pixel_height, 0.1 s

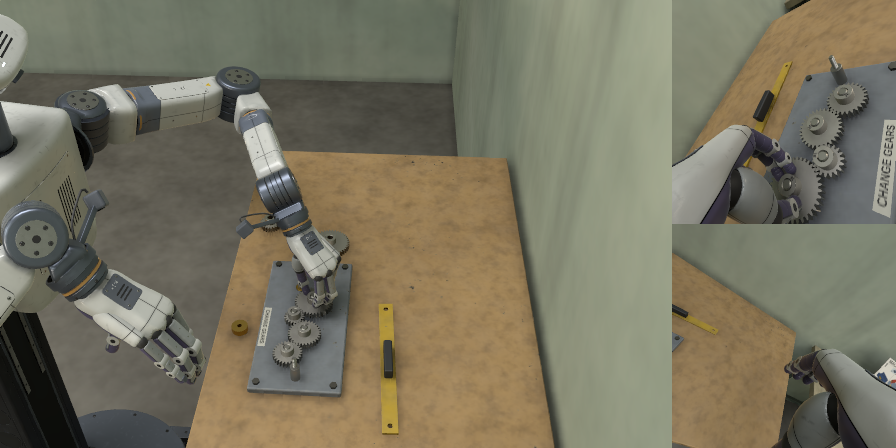R -243 748 640, 0 100 0, 97 0 -23, 96, tips 15 -12 123, 21 106 124, 4 106 125, -13 107 122, -28 104 102. L -59 1061 1051, 0 100 0, -68 0 73, 22, tips 15 -27 124, 24 -63 126, 6 -64 125, -10 -42 56, -22 -41 51. Camera 1105, -1 64 77, 100 1 0

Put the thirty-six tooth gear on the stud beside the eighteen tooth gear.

R154352358 L313295043500500500511t500504500i500492500m500494500r500502505l501503504
